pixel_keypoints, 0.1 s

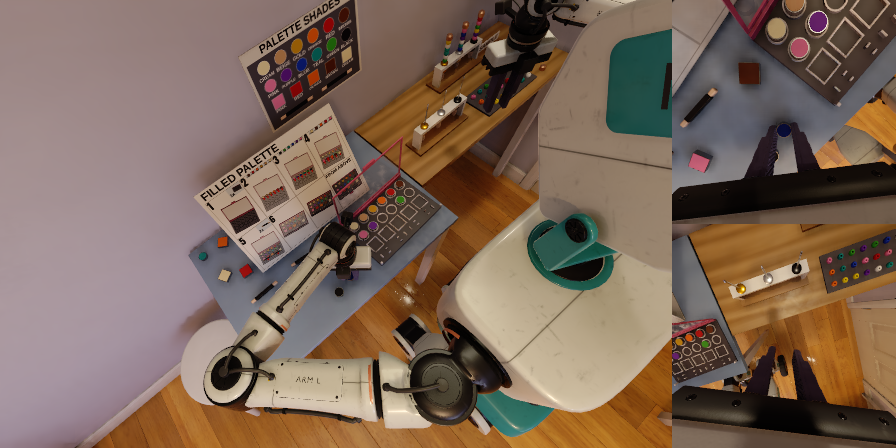R 406 -305 781, 13 43 89, 97 -26 -2, 30. L 38 143 860, 13 42 90, 99 -3 -13, 25. Base. Camera 857, -13 -42 -90

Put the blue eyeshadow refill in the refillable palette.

R676257500 L508553492518573493506574492 B500500500
